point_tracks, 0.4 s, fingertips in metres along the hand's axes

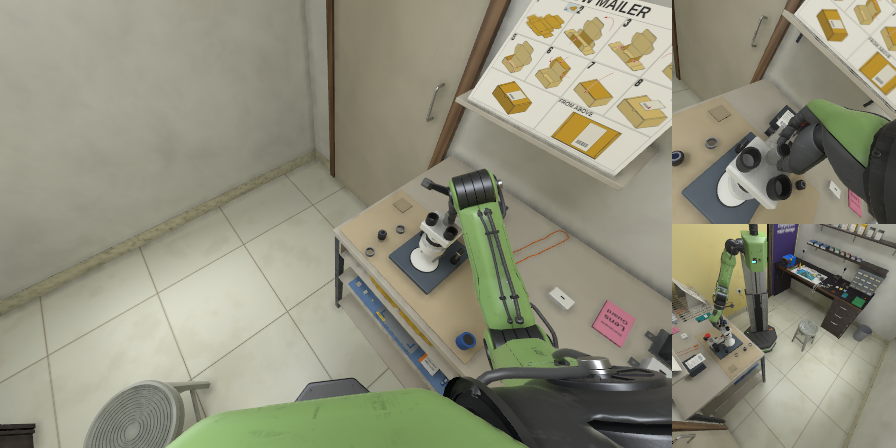R 305 -25 706, 1 57 82, 62 -65 44, 8, tips 8 30 125, 21 63 126, 7 44 70, -10 41 62. Base. Camera 822, 0 -58 -82
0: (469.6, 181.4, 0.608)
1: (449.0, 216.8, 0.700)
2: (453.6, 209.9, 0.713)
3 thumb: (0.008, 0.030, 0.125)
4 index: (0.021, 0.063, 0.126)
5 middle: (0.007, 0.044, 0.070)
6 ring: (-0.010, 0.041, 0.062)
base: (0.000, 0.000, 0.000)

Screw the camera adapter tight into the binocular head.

0: (469.6, 181.4, 0.608)
1: (448.8, 217.0, 0.700)
2: (453.7, 209.7, 0.713)
3 thumb: (0.015, 0.027, 0.125)
4 index: (0.015, 0.067, 0.125)
